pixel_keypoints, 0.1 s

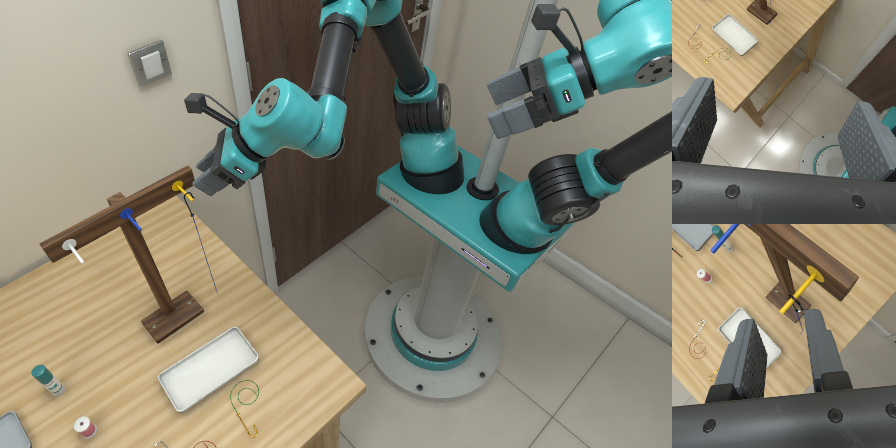R -216 -80 832, -75 46 48, -4 -75 66, 32. L 236 -169 711, -82 29 49, 22 -63 75, 94. Camera 988, 1 -66 -75

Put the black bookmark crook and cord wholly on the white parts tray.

R422382516373449520376426509 L750269500
